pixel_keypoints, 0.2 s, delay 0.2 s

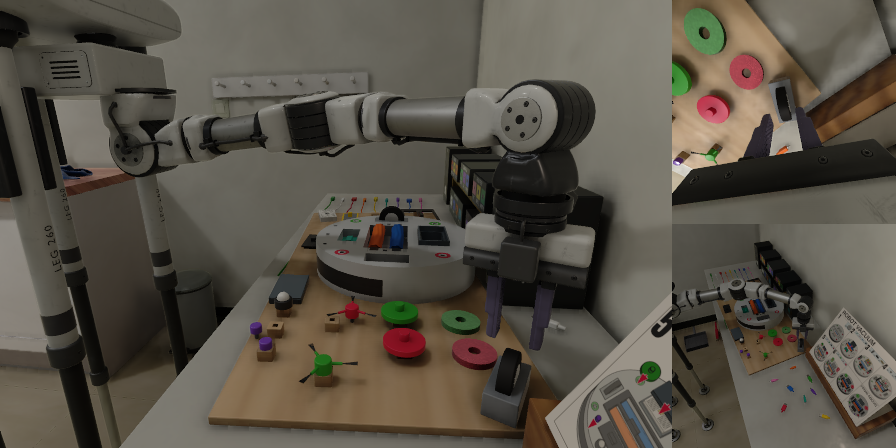R 196 116 413, 2 96 29, 82 15 -55, 32. Base. Camera 339, -2 -96 -29

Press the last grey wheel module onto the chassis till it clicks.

R686542520 B500500500
